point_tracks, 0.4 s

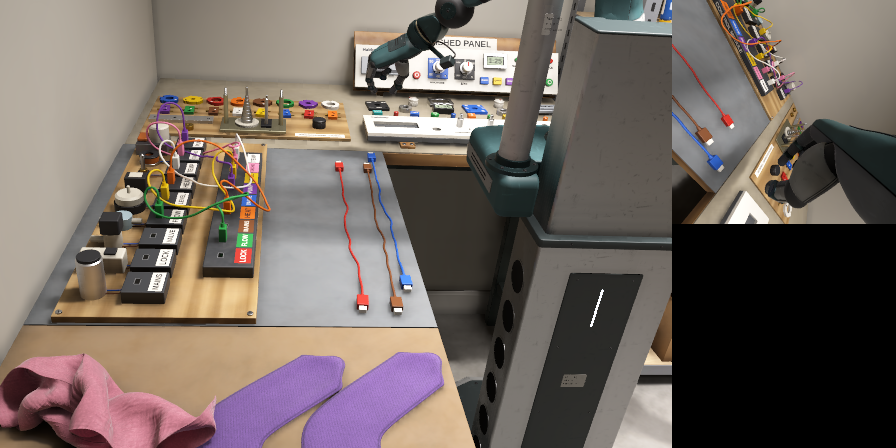R 103 -295 1430, -6 56 82, -100 -5 -5, 14, tips 15 26 124, 16 67 125, 6 44 74. Base. Camera 608, 6 -87 -49
0: (389.8, 44.1, 1.331)
1: (390.2, 88.1, 1.430)
2: (374.7, 87.2, 1.429)
3: (0.015, 0.026, 0.124)
4: (0.016, 0.067, 0.125)
5: (0.006, 0.044, 0.074)
base: (0.000, 0.000, 0.000)

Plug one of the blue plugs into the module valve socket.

0: (390.0, 44.1, 1.330)
1: (390.4, 88.0, 1.429)
2: (374.8, 87.1, 1.428)
4: (0.015, 0.066, 0.126)
5: (0.006, 0.043, 0.074)
base: (0.016, 0.000, 0.007)
